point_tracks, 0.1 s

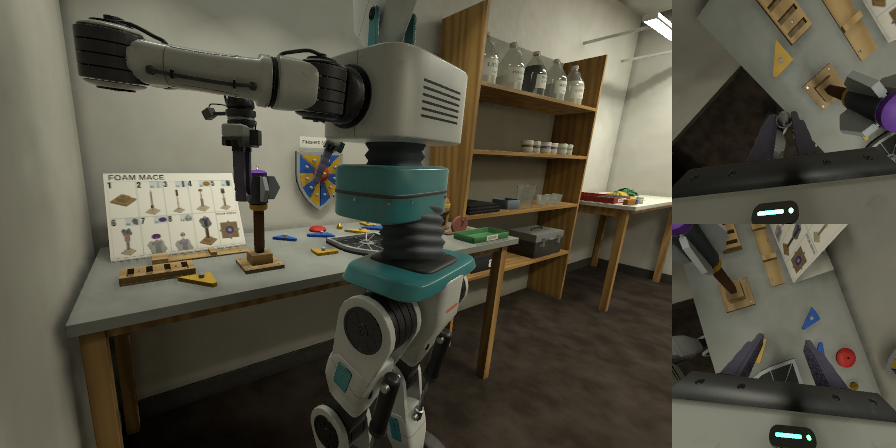R -73 -164 1139, -41 90 16, -8 -21 97, 75. L -232 -72 779, -3 98 21, 5 -21 98, 27. Base. Camera 1100, 3 -98 -21
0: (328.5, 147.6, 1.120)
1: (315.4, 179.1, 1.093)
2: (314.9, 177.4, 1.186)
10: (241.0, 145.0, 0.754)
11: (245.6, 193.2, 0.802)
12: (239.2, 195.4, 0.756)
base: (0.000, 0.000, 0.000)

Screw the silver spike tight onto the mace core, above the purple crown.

0: (328.5, 147.6, 1.121)
1: (315.4, 179.1, 1.093)
2: (314.9, 177.4, 1.186)
10: (252.7, 129.2, 0.776)
11: (255.1, 177.2, 0.820)
12: (252.9, 178.2, 0.781)
